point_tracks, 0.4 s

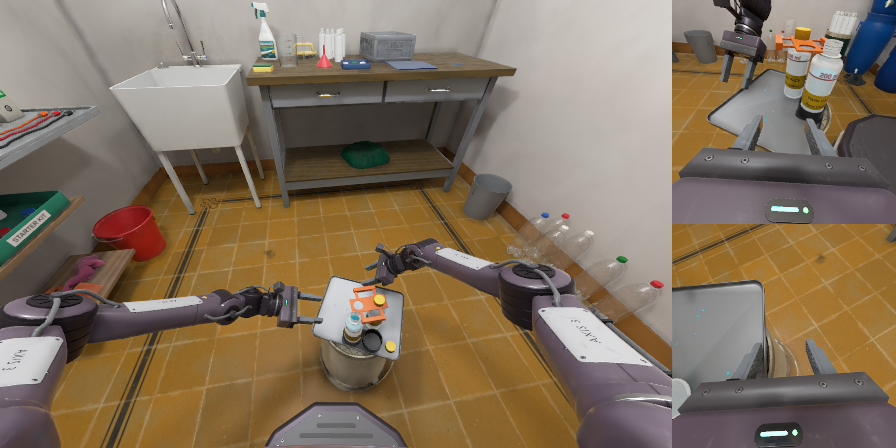R 118 197 855, -61 43 67, 28 -67 69, 61. L -56 268 703, 92 22 33, 9 69 -72, 61. Base. Camera 1150, 0 -72 -70
0: (390.3, 265.2, 0.776)
1: (363.9, 283.8, 0.827)
2: (367.9, 266.2, 0.883)
10: (278.9, 304.4, 0.663)
11: (317.6, 321.2, 0.674)
12: (316.7, 296.4, 0.732)
base: (0.000, 0.000, 0.000)

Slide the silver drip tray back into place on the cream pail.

0: (392.9, 261.5, 0.786)
1: (366.3, 279.1, 0.841)
2: (371.2, 262.4, 0.896)
10: (278.8, 304.4, 0.663)
11: (317.5, 321.2, 0.674)
12: (316.7, 296.4, 0.732)
